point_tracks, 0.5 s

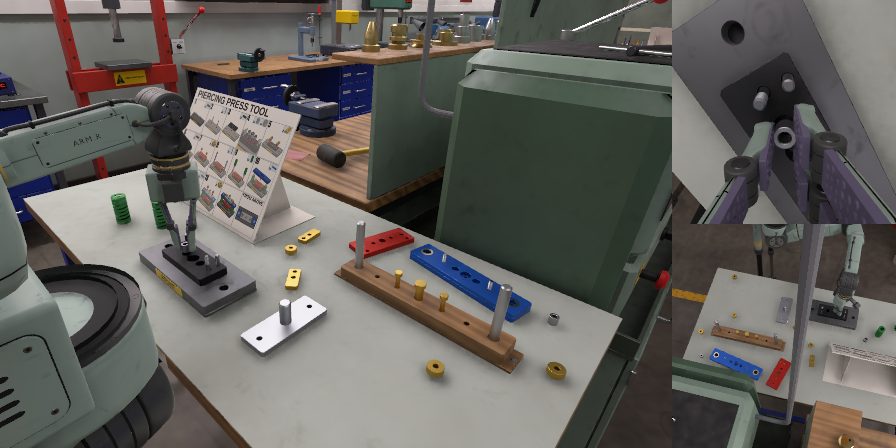R -293 29 808, -2 88 47, 96 -11 26, 13. Base. Camera 485, 2 -88 -47
0: (173.2, 180.3, 0.751)
1: (173.9, 239.4, 0.803)
2: (191.9, 237.3, 0.812)
base: (0.000, 0.000, 0.000)

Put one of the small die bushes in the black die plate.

0: (173.9, 183.5, 0.754)
1: (178.1, 241.6, 0.808)
2: (189.0, 240.3, 0.813)
